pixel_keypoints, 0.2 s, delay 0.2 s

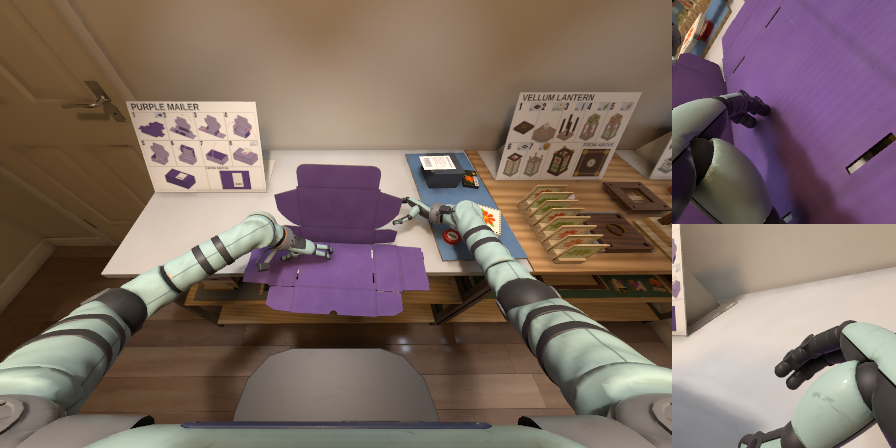R 180 -31 720, -89 41 20, -23 -78 58, 50, tips 13 8 105, 18 70 105, 3 70 105. L -87 104 681, -2 50 87, -100 7 -6, 81, tips 13 31 89, 22 -108 91, 4 -111 91. Base. Head 0 49. Camera 1410, 0 -60 -80

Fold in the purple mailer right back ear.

R592461496559496501552474494t500500500i500500500m500499500 L466525520455552517487550512t500500500i496499499m499501500 B500500500
